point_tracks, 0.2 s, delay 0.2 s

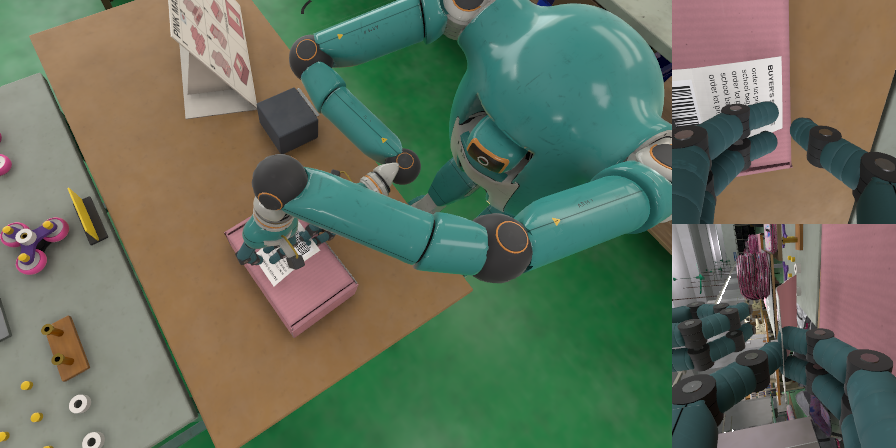R -54 24 787, -80 59 -12, 9 31 94, 0, tips 0 -7 144, 12 4 146, -12 4 146. L -127 57 729, -23 47 85, -82 37 -43, 8, tips 0 13 145, 12 -12 146, -12 -12 146. Base. Camera 1678, 5 -41 -91
0: (356.2, 199.2, 0.801)
1: (306.1, 234.1, 0.778)
2: (307.8, 237.1, 0.797)
3: (0.000, -0.007, 0.144)
4: (0.012, 0.004, 0.146)
5: (-0.012, 0.004, 0.146)
10: (270.5, 222.9, 0.628)
11: (256.9, 257.9, 0.724)
12: (270.8, 251.6, 0.735)
13: (0.000, 0.013, 0.145)
14: (0.012, -0.012, 0.146)
15: (-0.012, -0.012, 0.146)
base: (0.000, 0.000, 0.000)

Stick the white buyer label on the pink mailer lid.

0: (356.3, 199.3, 0.802)
1: (306.3, 234.2, 0.778)
2: (307.9, 237.2, 0.797)
3: (0.000, 0.020, 0.127)
4: (0.012, -0.018, 0.132)
5: (-0.012, -0.021, 0.131)
10: (267.2, 221.9, 0.627)
11: (253.1, 257.2, 0.723)
12: (267.2, 250.9, 0.735)
13: (0.000, 0.014, 0.145)
